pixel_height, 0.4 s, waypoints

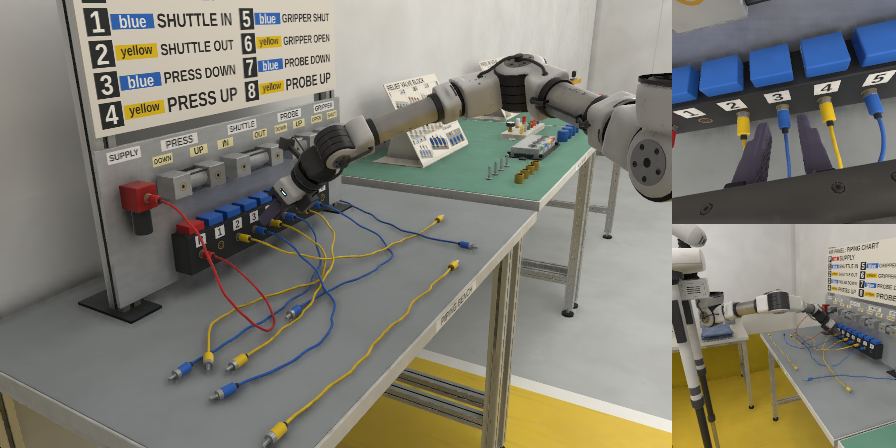R -145 377 1132, -62 70 35, 50 0 87, 28. Base. Camera 488, -1 33 94, 100 3 0

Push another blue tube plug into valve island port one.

R307178185500443499500 B500500500
